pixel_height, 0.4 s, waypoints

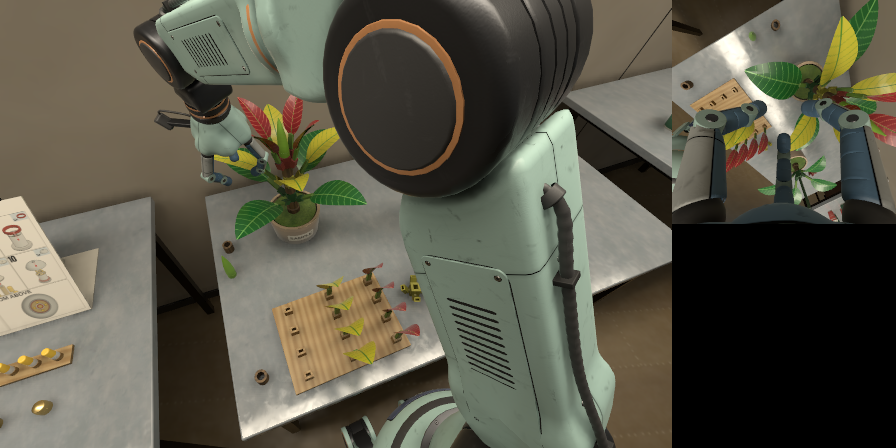R -188 414 449, -2 98 21, 59 -16 79, 46, tips 0 -31 146, 27 15 146, -27 15 146. Base. Head -20 53. Camera 811, 0 80 60, 100 0 0

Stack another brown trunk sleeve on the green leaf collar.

R197182346503510498501t500500500i500500500m500500500 B500500500
